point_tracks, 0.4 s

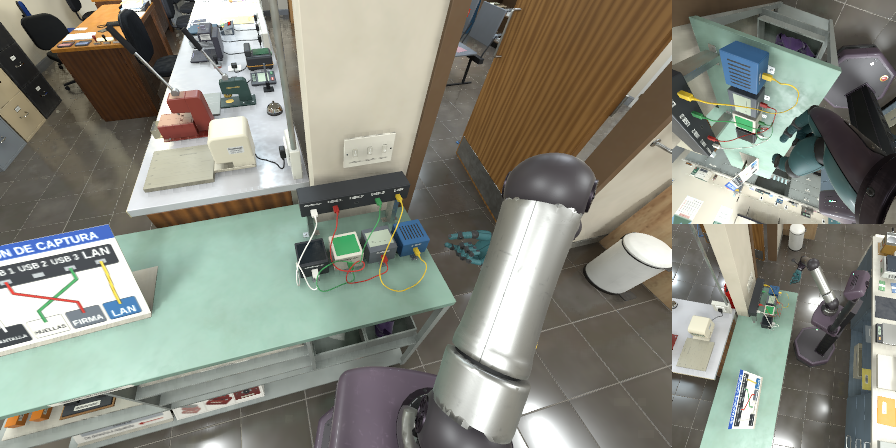R 317 47 748, -99 -10 11, 2 66 75, 10, tips 15 29 125, 15 65 125, 6 44 74, -10 40 66, -21 39 60. Base. Camera 1685, 0 -64 -77
0: (496.6, 245.1, 0.734)
1: (452.1, 236.8, 0.737)
2: (448.8, 243.5, 0.760)
3: (0.015, 0.029, 0.125)
4: (0.015, 0.065, 0.125)
5: (0.006, 0.044, 0.074)
6: (-0.010, 0.040, 0.066)
7: (-0.021, 0.039, 0.060)
base: (0.000, 0.000, 0.000)

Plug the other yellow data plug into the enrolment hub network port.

done
